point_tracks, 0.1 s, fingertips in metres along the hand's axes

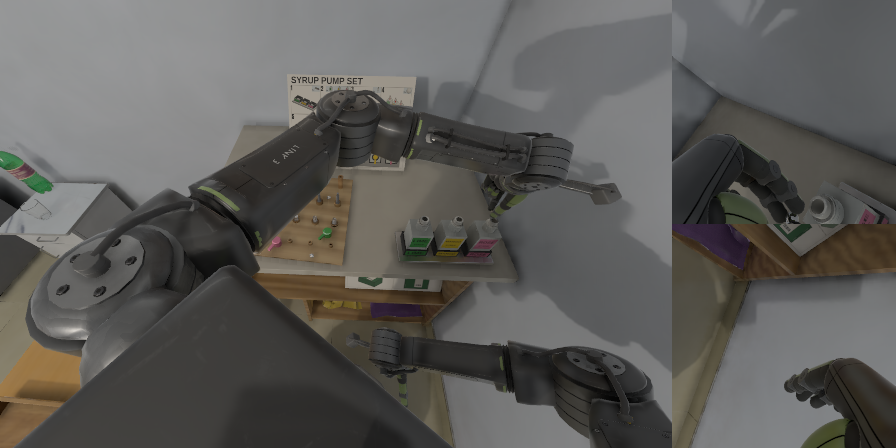R 194 398 620, 23 95 23, 59 -32 74, 96, tips 15 -12 123, 21 106 124, 4 106 125, -13 107 122, -28 104 102. L 371 -32 571, 0 62 78, -52 67 -53, 4, tips 15 -37 124, 24 -54 125, 6 -56 126, -10 -41 62, -21 -40 56. Base. Head 37 53. Camera 1420, 0 -60 -80
0: (404.4, 341.3, 0.592)
1: (403.6, 401.1, 0.577)
2: (419.9, 364.0, 0.663)
3 thumb: (0.015, -0.012, 0.123)
4 index: (0.021, 0.106, 0.124)
5 middle: (0.004, 0.106, 0.125)
6 ring: (-0.013, 0.107, 0.122)
7 little: (-0.028, 0.104, 0.102)
10: (527.0, 167.9, 0.477)
11: (494.2, 212.5, 0.565)
12: (496.0, 205.9, 0.577)
13 thumb: (0.015, -0.037, 0.124)
14 index: (0.024, -0.054, 0.125)
15 middle: (0.006, -0.056, 0.126)
16 ring: (-0.010, -0.041, 0.062)
17 little: (-0.021, -0.040, 0.056)
base: (0.000, 0.000, 0.000)
head: (0.653, 0.929)

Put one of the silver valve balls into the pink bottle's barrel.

0: (404.6, 341.1, 0.592)
1: (403.8, 400.9, 0.576)
2: (420.1, 363.9, 0.663)
10: (528.5, 177.1, 0.497)
11: (497.1, 217.9, 0.586)
12: (498.6, 212.4, 0.597)
13 thumb: (0.014, -0.040, 0.123)
14 index: (0.024, -0.053, 0.125)
15 middle: (0.006, -0.054, 0.125)
